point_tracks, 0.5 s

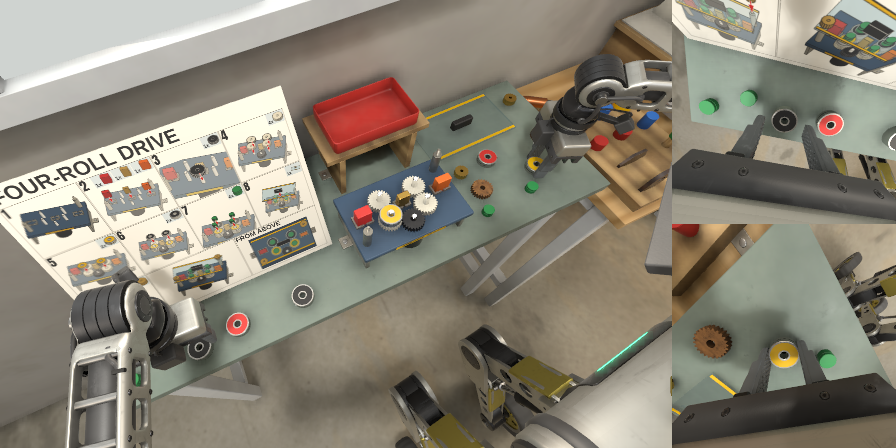R 418 -125 733, 4 46 89, 1 89 -46, 37. L -232 192 567, 4 46 89, 91 -38 16, 53. Camera 624, -4 -46 -89
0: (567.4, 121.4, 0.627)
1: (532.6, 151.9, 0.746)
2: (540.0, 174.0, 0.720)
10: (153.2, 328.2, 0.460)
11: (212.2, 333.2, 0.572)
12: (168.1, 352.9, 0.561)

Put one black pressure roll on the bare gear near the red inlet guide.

0: (565.9, 117.0, 0.608)
1: (532.8, 156.2, 0.719)
2: (535.5, 164.1, 0.710)
10: (153.2, 328.2, 0.461)
11: (212.1, 333.2, 0.573)
12: (168.0, 352.9, 0.561)
